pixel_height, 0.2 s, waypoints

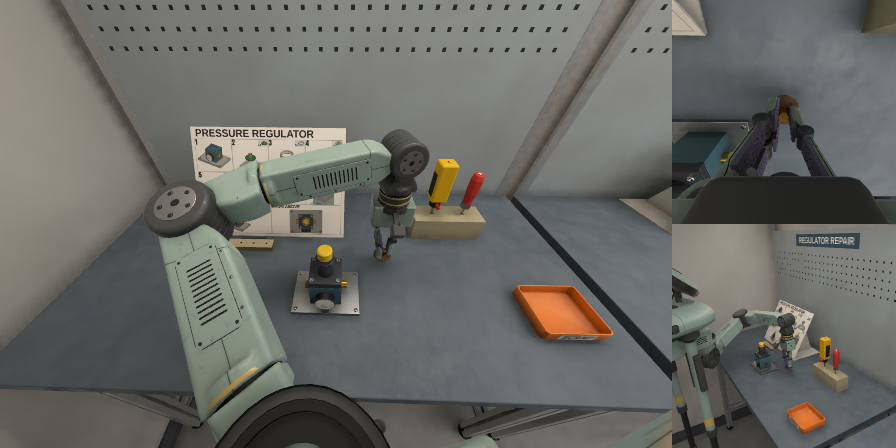R 118 424 380, 0 100 0, 100 0 -2, 12. Base. Camera 484, 0 67 74, 100 0 0

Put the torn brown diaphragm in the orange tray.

R406252064500500500497 B500500500
